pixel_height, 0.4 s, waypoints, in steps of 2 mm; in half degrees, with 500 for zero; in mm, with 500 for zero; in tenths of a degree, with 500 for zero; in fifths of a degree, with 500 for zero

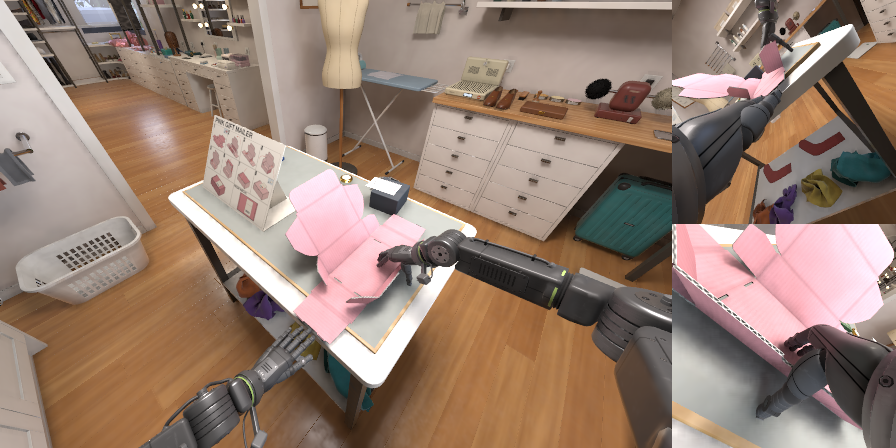R 169 581 425, -1 100 2, -75 -2 67, 81, tips 12 -10 103, 18 89 104, 5 90 105, -10 90 102, -23 87 86. L -105 638 194, 19 95 26, -56 32 -77, 25, tips 46 -87 62, 22 -121 81, 4 -129 86, -15 -121 82, -34 -104 70. Base. Head 0 43. Camera 1403, 0 68 74, 100 0 0

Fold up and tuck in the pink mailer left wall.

R394274407497501497500t500499500i500500500m492495502r500500500l500501500 L290367382500500500501t500500500i500500500m500500500l500500501 B500500500
